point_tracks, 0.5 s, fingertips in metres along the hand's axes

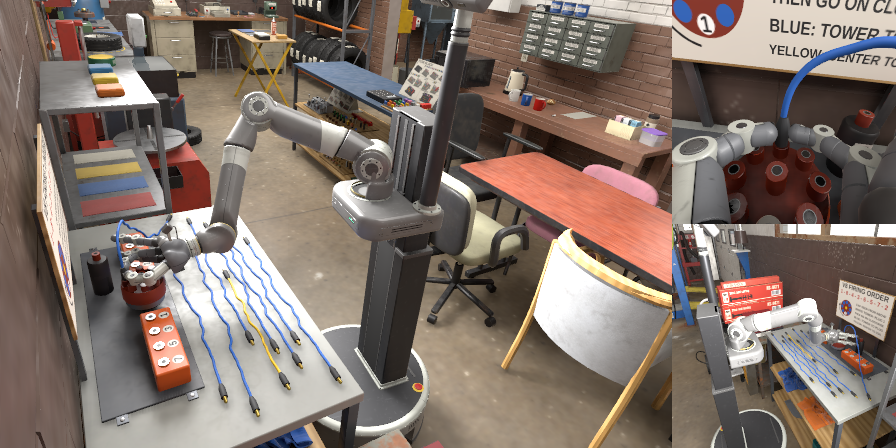R -568 130 1234, -83 34 -43, -55 -48 68, 11, tips 0 -19 158, 30 127 155, 0 15 161, -30 126 155. Base. Camera 904, 7 -86 -50
0: (167.3, 254.7, 1.286)
1: (124.3, 274.6, 1.223)
2: (121.6, 268.2, 1.245)
3 thumb: (0.000, -0.019, 0.158)
4 index: (0.030, 0.127, 0.155)
5 middle: (0.000, 0.015, 0.161)
6 ring: (-0.030, 0.126, 0.155)
base: (0.000, 0.000, 0.000)

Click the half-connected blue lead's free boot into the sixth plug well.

0: (189.5, 237.1, 1.298)
1: (152.2, 263.0, 1.237)
2: (149.2, 259.0, 1.272)
3 thumb: (0.000, -0.023, 0.158)
4 index: (0.030, 0.124, 0.156)
5 middle: (0.000, 0.022, 0.160)
6 ring: (-0.030, 0.125, 0.156)
